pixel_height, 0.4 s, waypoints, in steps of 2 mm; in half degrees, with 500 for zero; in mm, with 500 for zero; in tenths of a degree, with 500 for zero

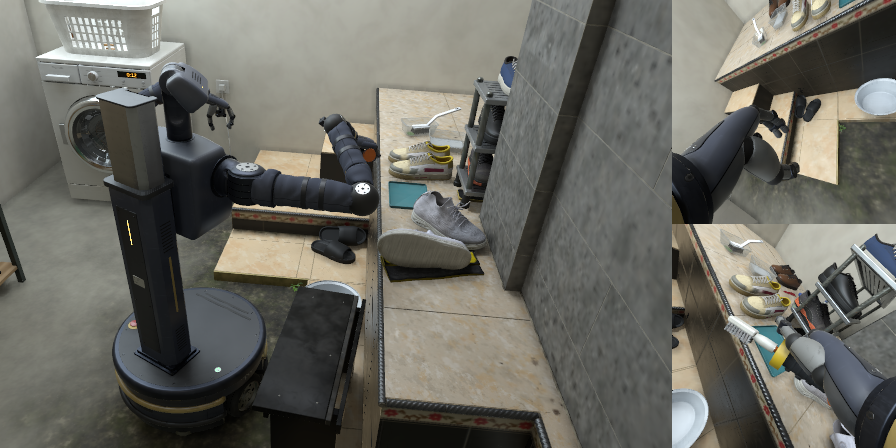R 141 730 1578, 18 98 9, 80 -20 57, 0, tips 66 96 78, 21 45 90, 5 41 84, -11 40 79, -29 45 71. L -409 728 1859, 0 100 0, -86 0 -51, 50, tips 15 -14 124, 23 -79 125, 6 -79 125, -10 -40 66, -22 -39 60. Base. Camera 1564, 3 53 85, 100 -6 0

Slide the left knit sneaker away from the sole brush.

R363163417t498499502i500498495m500500494r500500495l500500498 L220125418500500500499t500499500i500500500m500500500r500500500l500500500 B492500492
